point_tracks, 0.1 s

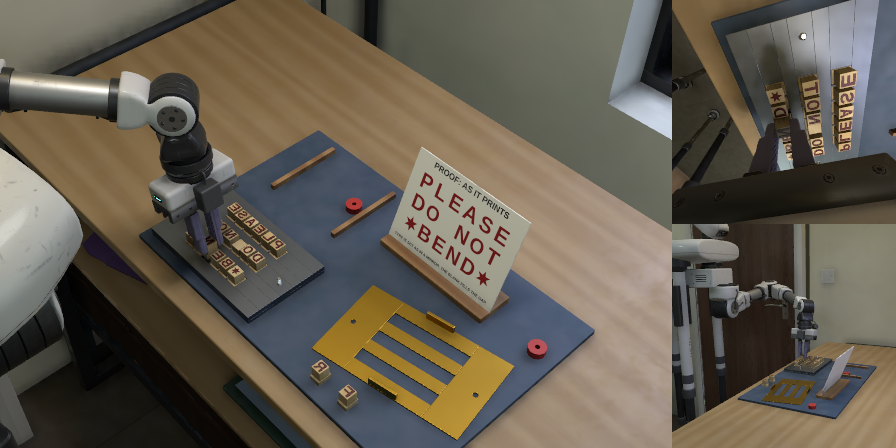R -181 23 1345, 12 78 61, 74 -48 47, 16. Base. Camera 1036, 0 -70 -72
0: (189.3, 170.0, 1.271)
1: (197.0, 245.2, 1.336)
2: (217.3, 232.9, 1.353)
base: (0.000, 0.000, 0.000)

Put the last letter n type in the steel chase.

0: (189.5, 170.6, 1.272)
1: (201.7, 242.9, 1.341)
2: (213.0, 236.0, 1.350)
